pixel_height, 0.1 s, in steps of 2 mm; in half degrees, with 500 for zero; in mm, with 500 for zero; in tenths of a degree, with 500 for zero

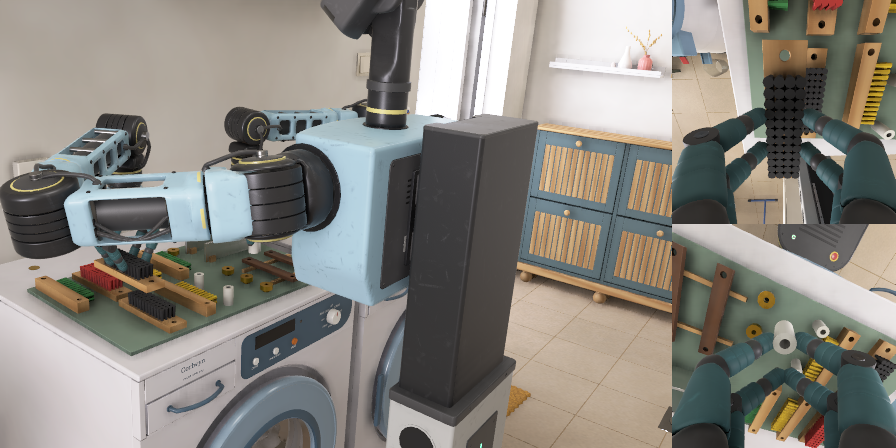R -157 435 1252, 0 100 0, -26 0 -97, 13, tips 19 -14 130, 19 15 130, -19 6 127, -19 -6 127. L -343 433 1089, 0 100 0, 63 -1 77, 28, tips 19 22 130, 19 -22 131, -19 -22 131, -19 22 131. Base. Camera 1420, 2 30 95, 100 -6 0

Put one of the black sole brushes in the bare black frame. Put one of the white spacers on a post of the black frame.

R258216507500500499487t500513495i500478490m500489494r500511494 L156233508499497500485t500487496i500523492m500523492r500477491 B500500500
